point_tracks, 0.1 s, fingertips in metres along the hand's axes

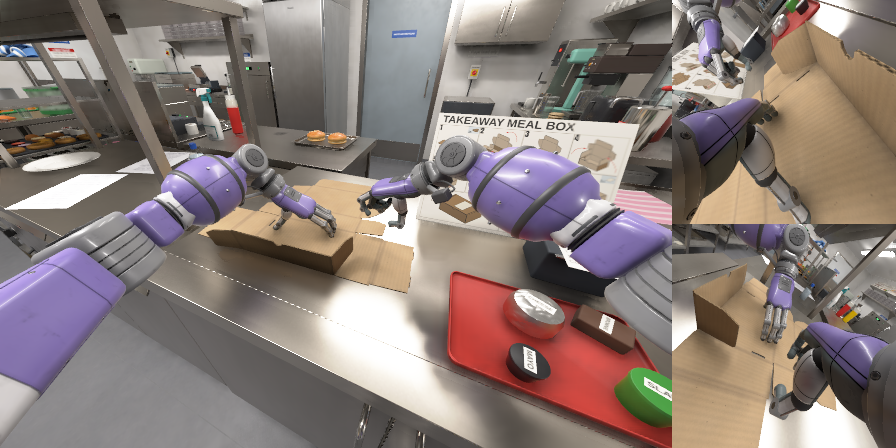R 104 -6 547, -11 74 67, -84 -43 34, 29, tips 16 16 107, 16 77 107, 6 44 74, -10 40 66. L -86 23 610, 5 70 71, -98 -9 16, 96, tips 15 32 111, 21 -124 112, 4 -124 113, -13 -125 110. Base. Head 13 36. Camera 1271, 0 -81 -58
0: (391.0, 177.5, 0.467)
1: (386.8, 224.7, 0.539)
2: (368.5, 216.2, 0.556)
3 thumb: (0.016, 0.016, 0.107)
4 index: (0.016, 0.077, 0.107)
5 middle: (0.006, 0.044, 0.074)
6 ring: (-0.010, 0.040, 0.066)
10: (295.5, 197.0, 0.525)
11: (283.2, 229.5, 0.620)
12: (324.1, 233.6, 0.601)
13 thumb: (0.015, 0.032, 0.111)
14 index: (0.021, -0.124, 0.112)
15 middle: (0.004, -0.124, 0.113)
16 ring: (-0.013, -0.125, 0.110)
base: (0.000, 0.000, 0.000)
head: (0.219, 0.620)

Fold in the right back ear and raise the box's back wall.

0: (393.0, 185.5, 0.507)
1: (388.6, 227.6, 0.582)
2: (371.9, 219.2, 0.598)
4 index: (0.016, 0.078, 0.107)
10: (295.2, 200.8, 0.532)
11: (283.3, 232.9, 0.626)
12: (323.7, 236.8, 0.607)
13 thumb: (0.017, 0.027, 0.115)
14 index: (0.022, -0.123, 0.113)
15 middle: (0.005, -0.121, 0.115)
16 ring: (-0.013, -0.126, 0.109)
